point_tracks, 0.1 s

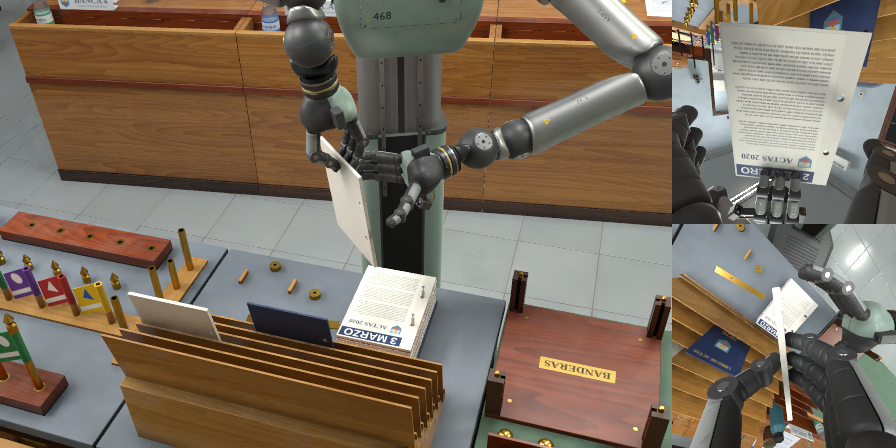R 7 -108 1312, 21 72 66, 87 -44 21, 1, tips 0 -10 143, 23 8 146, 0 9 146, -23 9 147. L 55 -53 1382, -90 38 -21, 40 56 -73, 126, tips 0 92 133, 23 -91 135, 0 -90 136, -23 -90 136. Base. Camera 1165, -6 -78 -62
0: (324.0, 102.3, 1.233)
1: (333.8, 162.6, 1.310)
2: (344.4, 157.5, 1.314)
3: (0.000, -0.010, 0.143)
4: (0.023, 0.008, 0.146)
5: (0.000, 0.009, 0.146)
6: (-0.023, 0.009, 0.147)
10: (423.6, 169.5, 1.406)
11: (383.1, 215.7, 1.328)
12: (348.6, 172.9, 1.435)
13: (0.000, 0.092, 0.133)
14: (0.023, -0.091, 0.135)
15: (0.000, -0.090, 0.136)
16: (-0.023, -0.090, 0.136)
base: (0.000, 0.000, 0.000)

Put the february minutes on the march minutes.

0: (324.0, 102.1, 1.233)
1: (334.0, 162.3, 1.310)
2: (344.1, 157.4, 1.314)
3: (0.000, 0.001, 0.139)
4: (0.023, -0.004, 0.141)
5: (0.000, 0.001, 0.142)
6: (-0.023, -0.002, 0.142)
10: (423.1, 169.7, 1.407)
11: (382.6, 215.9, 1.329)
12: (348.1, 173.1, 1.436)
14: (0.023, -0.091, 0.136)
